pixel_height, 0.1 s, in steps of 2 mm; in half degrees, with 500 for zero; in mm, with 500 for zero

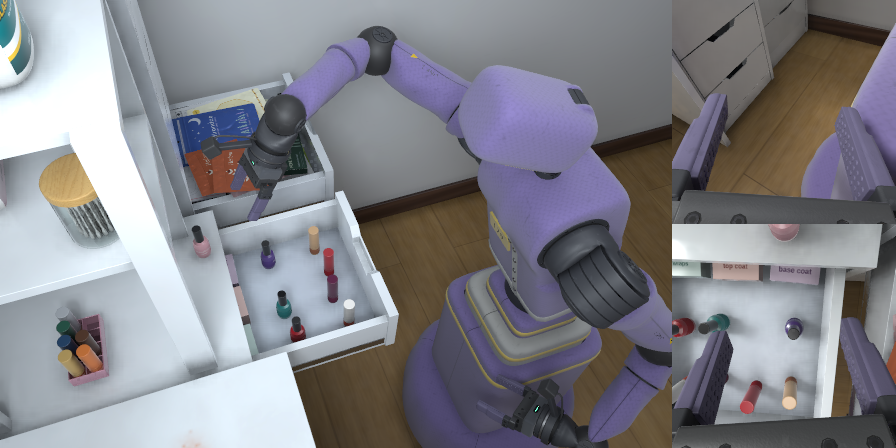R -164 782 652, -44 87 -23, -47 0 88, 68. L 286 1073 414, -77 22 60, 63 24 74, 68. Camera 1610, -1 80 61, 100 1 0

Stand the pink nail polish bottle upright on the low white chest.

R247197414500500499500 L492393269
